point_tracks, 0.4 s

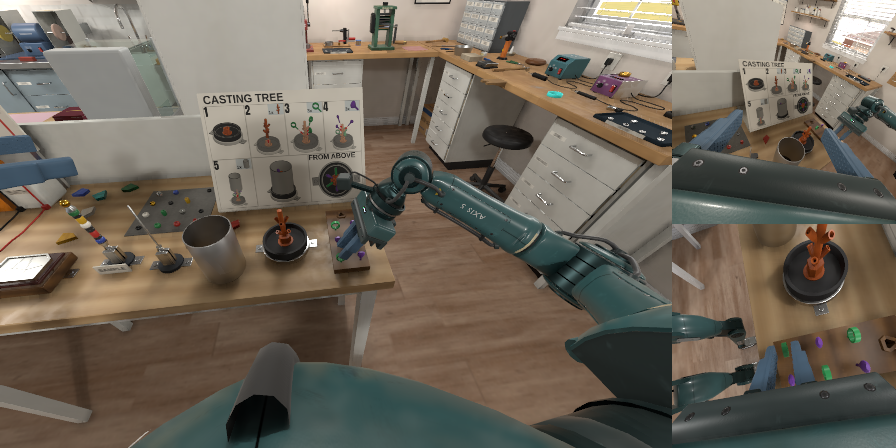R 18 51 522, -52 66 54, -12 -69 72, 21. L -360 -83 299, 49 -37 79, 86 34 -38, 110. Base. Camera 462, 0 -72 -70
0: (378.3, 207.9, 0.457)
1: (345.0, 254.9, 0.508)
2: (342.2, 240.3, 0.537)
10: (-172.5, 175.5, 0.204)
11: (61.0, 167.8, 0.275)
12: (17.0, 142.5, 0.324)
base: (0.000, 0.000, 0.000)

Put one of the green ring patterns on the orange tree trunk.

0: (375.4, 217.9, 0.472)
1: (342.9, 262.0, 0.524)
2: (340.3, 248.1, 0.551)
10: (-172.2, 175.5, 0.204)
11: (61.1, 167.8, 0.275)
12: (17.1, 142.5, 0.324)
